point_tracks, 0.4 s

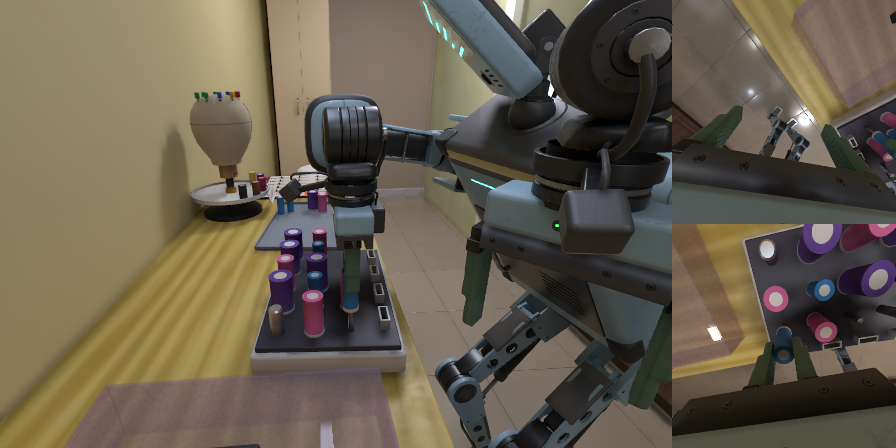R 23 80 507, 2 93 37, -5 -37 93, 24. L 169 95 273, 2 93 37, -69 -26 68, 110. Base. Camera 414, -2 -93 -38
0: (350.0, 200.3, 0.462)
1: (351.6, 284.8, 0.487)
2: (348.9, 269.5, 0.527)
10: (583.2, 198.6, 0.228)
11: (468.0, 306.5, 0.317)
12: (651.8, 389.1, 0.229)
base: (0.000, 0.000, 0.000)

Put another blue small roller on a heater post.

0: (350.5, 220.7, 0.473)
1: (352.0, 301.5, 0.499)
2: (349.5, 286.6, 0.537)
10: (583.2, 198.5, 0.228)
11: (468.0, 306.4, 0.317)
12: (651.7, 389.0, 0.229)
